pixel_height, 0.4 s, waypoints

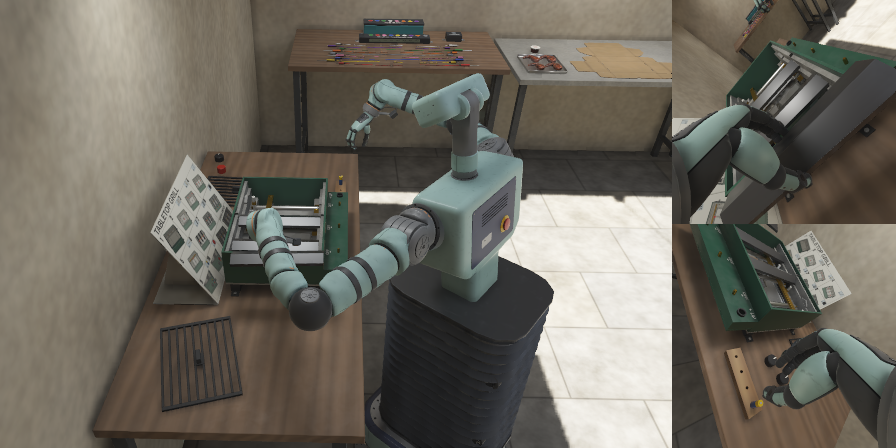R 91 964 1786, 0 100 0, -87 0 -49, 27, tips 12 20 104, 17 59 105, 3 59 105. L -151 994 1197, 1 100 -1, -1 -1 -100, 51, tips 13 -7 105, 18 -70 105, 4 -71 105. Base. Camera 1176, 1 59 81, 100 -1 0

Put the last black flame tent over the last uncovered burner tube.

R358144212500500500501t500500500i500500500m500499500 L276222189501500501485t501487499i500508499m500505499 B500500500
